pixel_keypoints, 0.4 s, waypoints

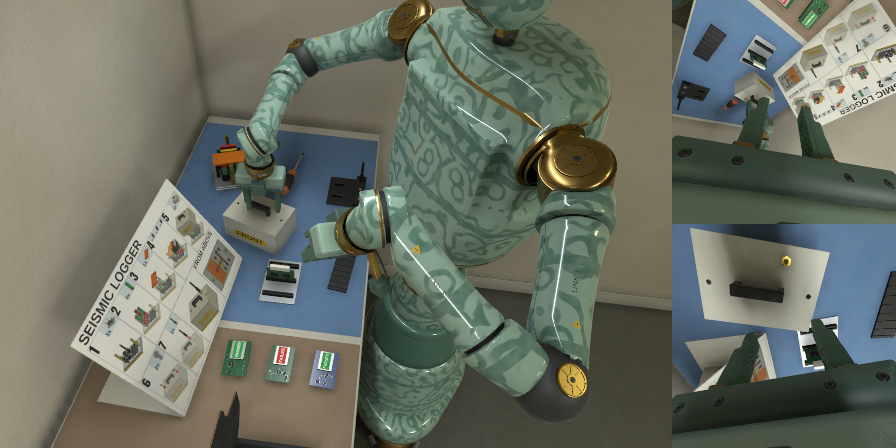R -181 -45 1214, -5 66 75, 100 8 -1, 61. L -28 50 817, -44 28 85, -87 9 -48, 34. Base. Camera 1040, 5 -66 -75

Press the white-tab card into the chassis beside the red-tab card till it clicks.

R439481441424530446458536444 L516515500 B500500500
